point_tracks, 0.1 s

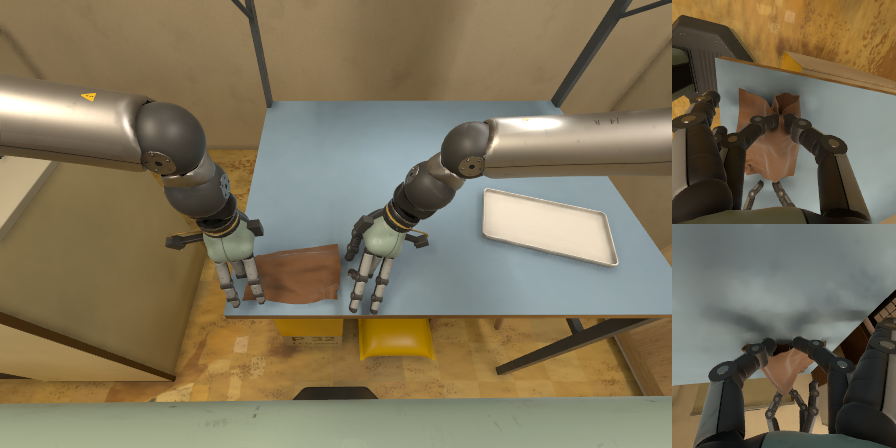R 33 79 617, -48 59 65, 13 78 -61, 18, tips 0 -18 145, 23 101 131, 0 17 146, -23 102 130. L -171 71 589, 2 51 86, -14 -85 50, 0, tips 0 7 145, 23 -78 145, 0 -10 146, -23 -78 145. Base. Camera 576, 0 -57 -82
0: (386.0, 227.6, 0.539)
1: (349.9, 254.1, 0.629)
2: (352.9, 270.1, 0.606)
3: (0.000, -0.018, 0.145)
4: (0.023, 0.101, 0.131)
5: (0.000, 0.017, 0.146)
6: (-0.023, 0.102, 0.130)
10: (226.5, 229.6, 0.486)
11: (247.1, 255.0, 0.594)
12: (247.0, 264.6, 0.584)
13: (0.000, 0.007, 0.145)
14: (0.023, -0.078, 0.145)
15: (0.000, -0.010, 0.146)
16: (-0.023, -0.078, 0.145)
base: (0.000, 0.000, 0.000)

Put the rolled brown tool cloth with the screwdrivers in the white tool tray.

0: (380.2, 230.4, 0.535)
1: (345.6, 255.3, 0.628)
2: (348.4, 271.6, 0.605)
4: (0.023, 0.103, 0.129)
5: (0.000, 0.018, 0.146)
6: (-0.023, 0.102, 0.129)
10: (226.3, 229.6, 0.486)
11: (247.0, 255.1, 0.594)
12: (246.9, 264.5, 0.584)
13: (0.000, -0.019, 0.129)
15: (0.000, 0.028, 0.121)
